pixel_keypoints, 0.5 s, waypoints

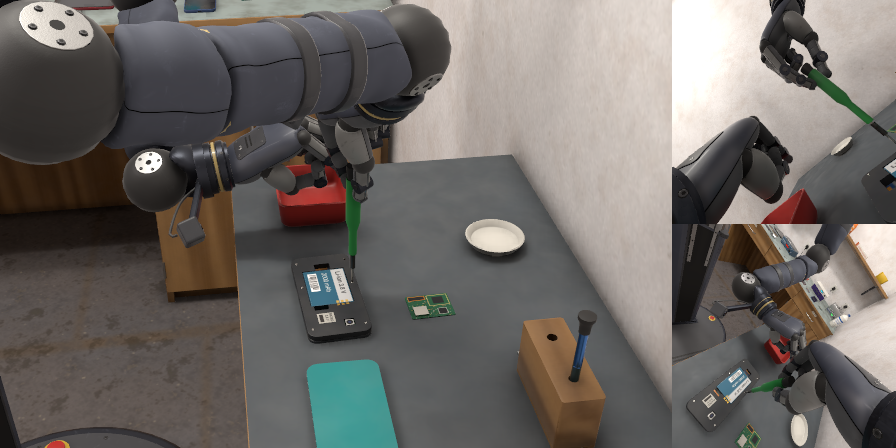R 19 -42 910, 12 77 63, -46 -52 72, 3, tips 16 34 124, 16 59 125, 6 45 63, -10 43 56, -22 42 50. L 11 -63 1042, 84 26 48, -51 71 50, 0, tips 21 -44 80, 18 -48 125, 6 -43 74, -10 -40 67, -22 -39 60. Base. Camera 1489, -1 -83 -56

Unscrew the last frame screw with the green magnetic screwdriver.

R508296498523449504511439497t502518493i503483493m500500500r500499500l500500500 L420373500t500500499i500500500m500500500r500500500l500500500 B500500500
